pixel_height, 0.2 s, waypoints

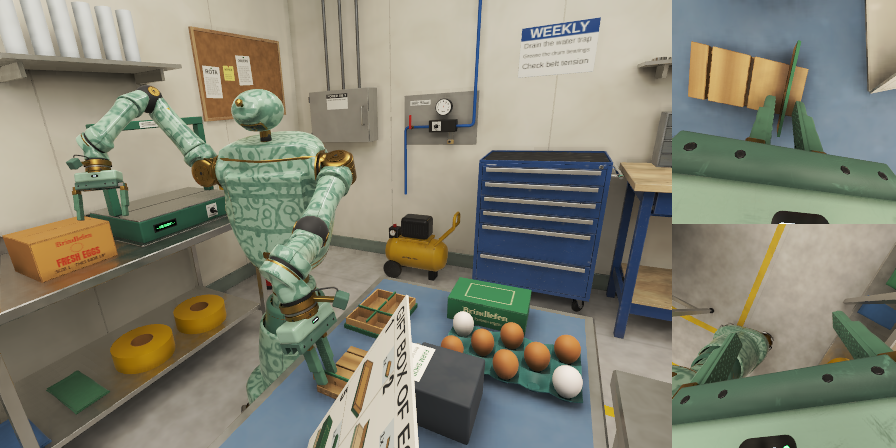R -686 255 998, 6 94 -33, -99 1 -14, 110. L -48 468 553, 28 94 -17, -53 0 -85, 22. Base. Camera 501, -2 31 95, 100 6 0

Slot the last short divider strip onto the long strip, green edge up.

R102213247499500501500 L325372033501501499478 B500500500
